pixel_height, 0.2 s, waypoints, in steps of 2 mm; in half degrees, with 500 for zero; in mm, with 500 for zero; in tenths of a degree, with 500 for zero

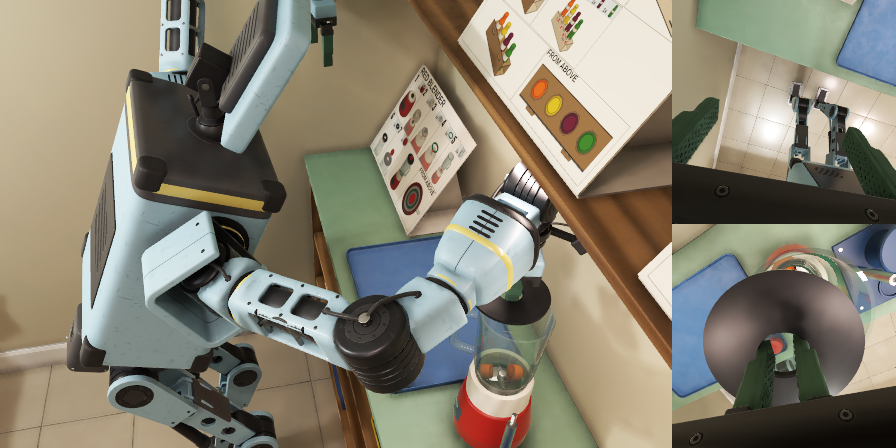R 271 763 707, 0 100 1, -8 1 -100, 18. L -44 637 1330, 0 100 0, 28 0 -96, 110. Base. Camera 1889, -1 65 76, 100 1 0

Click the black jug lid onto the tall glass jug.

R518301563499500500508 L319048626 B500500500
